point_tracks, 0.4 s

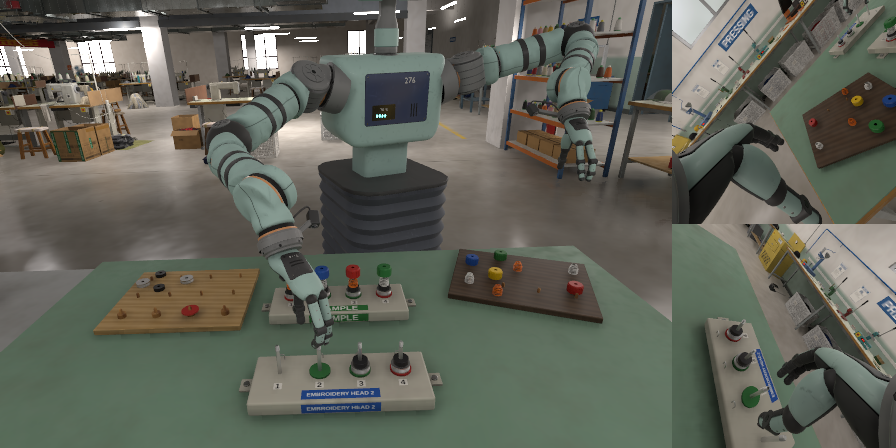R -37 150 589, 3 93 37, 51 31 -80, 47, tips 13 9 105, 20 69 106, 6 68 105. L 530 -120 919, 3 93 37, -1 -37 93, 81, tips 13 10 103, 18 -89 104, 3 -90 105. Base. Camera 457, -3 -93 -37
0: (304.4, 251.9, 0.545)
1: (299.0, 315.6, 0.616)
2: (320.3, 339.2, 0.563)
3: (0.013, 0.009, 0.105)
4: (0.020, 0.069, 0.106)
5: (0.006, 0.068, 0.105)
10: (581.1, 114.7, 0.874)
11: (559.3, 164.1, 0.965)
12: (583.7, 175.5, 0.872)
13: (0.013, 0.010, 0.103)
14: (0.018, -0.089, 0.104)
15: (0.003, -0.090, 0.105)
base: (0.000, 0.000, 0.000)

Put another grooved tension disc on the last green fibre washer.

0: (255.6, 226.6, 0.591)
1: (255.0, 288.5, 0.662)
2: (272.6, 308.0, 0.609)
5: (0.005, 0.068, 0.105)
10: (580.4, 114.4, 0.874)
11: (558.8, 163.8, 0.966)
12: (583.1, 175.1, 0.872)
